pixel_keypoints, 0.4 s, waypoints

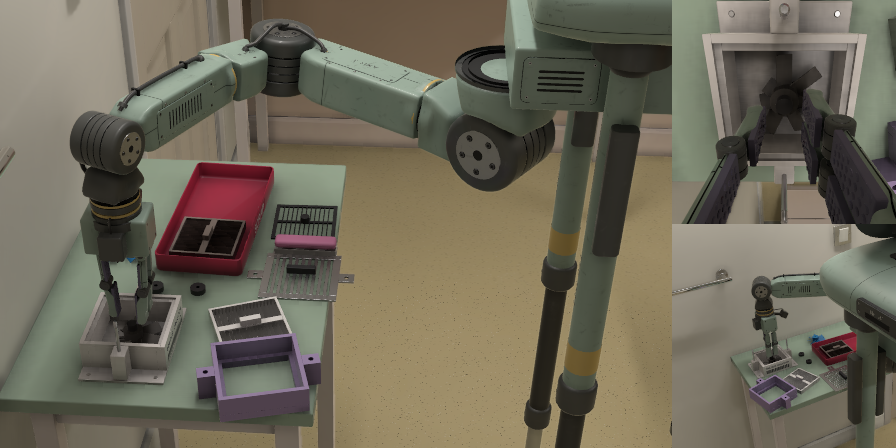R -279 106 1464, 0 84 54, 100 4 -7, 27. Base. Camera 1690, 0 -84 -54

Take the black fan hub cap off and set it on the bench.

R286526510278634510313637510
